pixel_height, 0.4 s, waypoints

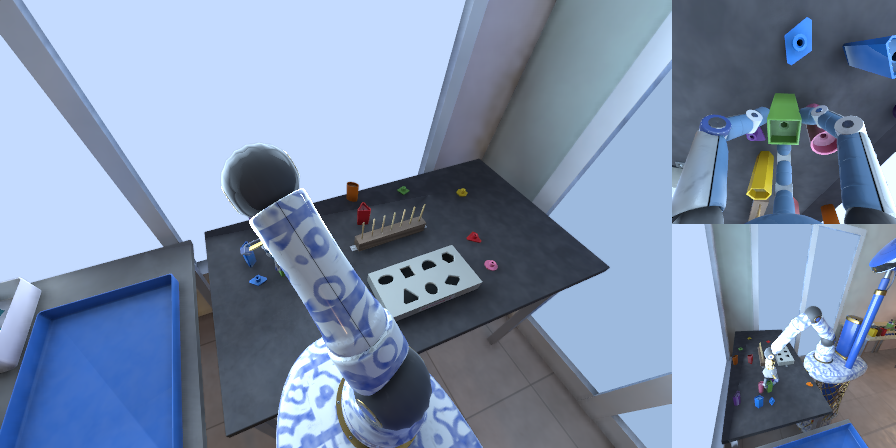R -167 726 490, 0 100 0, -10 0 100, 33, tips 0 -25 146, 22 14 146, -20 11 145. Base. Camera 802, 0 75 66, 100 0 0

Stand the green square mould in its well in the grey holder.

R293247141499500500485t500510496i488490495m509495496
